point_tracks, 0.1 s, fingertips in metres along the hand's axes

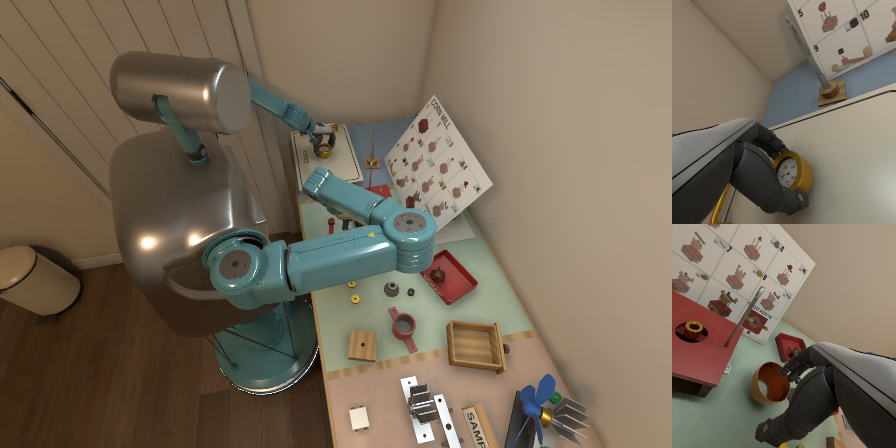R 73 25 914, 4 59 81, 98 15 -15, 72, tips 15 3 124, 21 90 125, 4 90 126. L -44 -293 1240, 3 58 81, -71 59 -39, 51, tips 15 -12 125, 21 -77 126, 4 -78 125. Base. Camera 1666, -4 -59 -81
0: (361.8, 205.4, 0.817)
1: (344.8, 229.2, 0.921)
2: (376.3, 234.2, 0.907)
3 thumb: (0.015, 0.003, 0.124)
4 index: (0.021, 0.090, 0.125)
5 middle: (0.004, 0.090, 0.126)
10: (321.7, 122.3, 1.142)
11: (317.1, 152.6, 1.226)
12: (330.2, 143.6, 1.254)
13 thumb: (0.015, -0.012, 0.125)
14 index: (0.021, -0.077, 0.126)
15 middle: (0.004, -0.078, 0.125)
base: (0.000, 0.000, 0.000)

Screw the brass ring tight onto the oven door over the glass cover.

0: (361.8, 205.3, 0.817)
1: (344.8, 229.2, 0.921)
2: (376.2, 234.2, 0.907)
10: (321.6, 122.4, 1.143)
11: (316.7, 150.2, 1.234)
12: (330.2, 146.4, 1.245)
13 thumb: (0.015, -0.028, 0.123)
14 index: (0.020, -0.066, 0.124)
15 middle: (0.004, -0.072, 0.124)
